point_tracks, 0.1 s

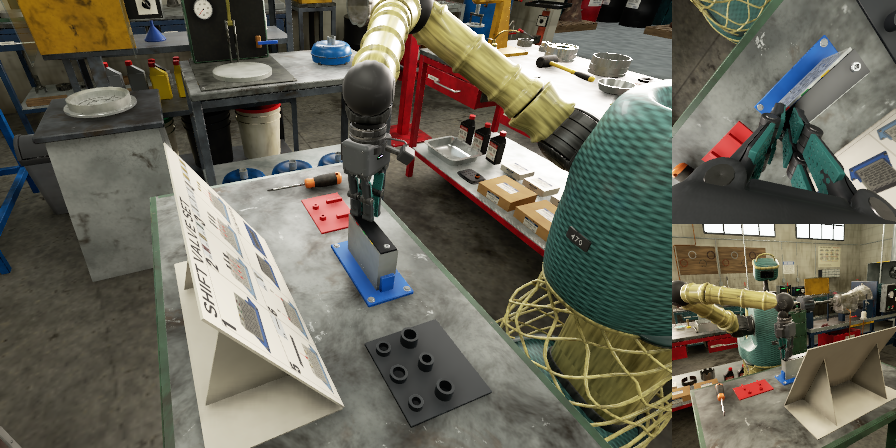R 58 -33 780, 2 82 58, -63 46 -63, 9. Camera 554, 1 -81 -59
0: (366.1, 150.2, 0.710)
1: (368.7, 203.3, 0.789)
2: (360.0, 209.7, 0.770)

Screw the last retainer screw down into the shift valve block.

0: (364.0, 151.2, 0.708)
1: (366.7, 206.7, 0.779)
2: (357.3, 209.0, 0.773)
